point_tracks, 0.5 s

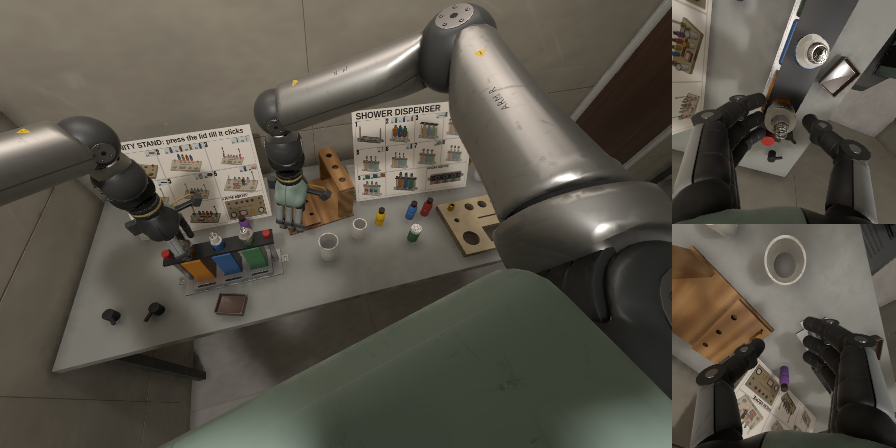R -103 -22 716, 0 57 82, -24 79 -56, 44, tips 0 -32 145, 23 30 147, 0 30 147, -23 30 147. L -375 54 650, -1 57 82, 55 69 -48, 43, tips 0 31 145, 23 -29 146, 0 -30 147, -23 -29 146. Base. Head -26 55. Camera 743, 0 -57 -82
0: (290.8, 184.1, 0.618)
1: (300.6, 206.0, 0.734)
2: (293.1, 224.4, 0.698)
3: (0.000, -0.032, 0.145)
4: (0.023, 0.030, 0.147)
5: (0.000, 0.030, 0.147)
6: (-0.023, 0.030, 0.147)
10: (155.3, 216.2, 0.552)
11: (185.7, 254.8, 0.635)
12: (178.7, 236.0, 0.665)
13: (0.000, 0.031, 0.145)
14: (0.023, -0.029, 0.146)
15: (0.000, -0.030, 0.147)
16: (-0.023, -0.029, 0.146)
base: (0.000, 0.000, 0.000)
head: (-0.446, 0.959)

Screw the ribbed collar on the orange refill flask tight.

0: (290.7, 184.0, 0.618)
1: (300.6, 205.9, 0.734)
2: (293.0, 224.3, 0.698)
6: (-0.023, 0.031, 0.147)
10: (155.9, 216.5, 0.554)
11: (188.5, 253.6, 0.639)
12: (177.0, 237.2, 0.665)
